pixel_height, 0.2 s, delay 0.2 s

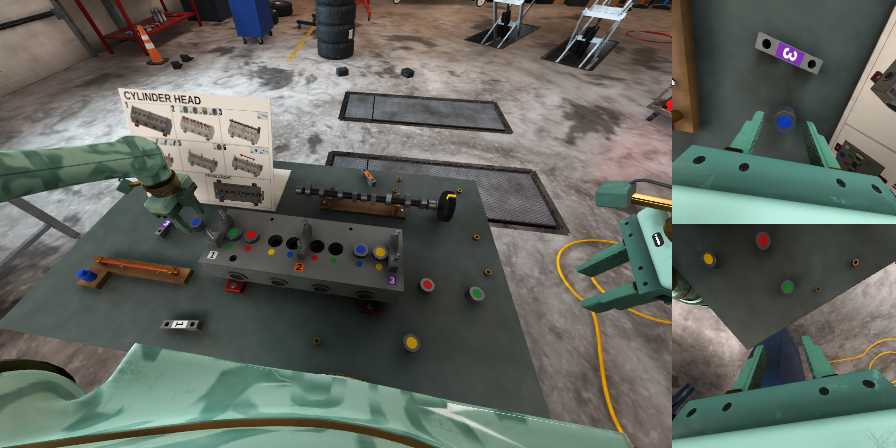R 373 314 121, -1 100 0, 47 1 88, 50. L -395 491 378, 0 100 0, 15 0 99, 56. Base. Camera 530, 0 80 59, 100 0 0

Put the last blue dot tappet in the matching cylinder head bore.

R593285216 L194221030500500500500 B500500500
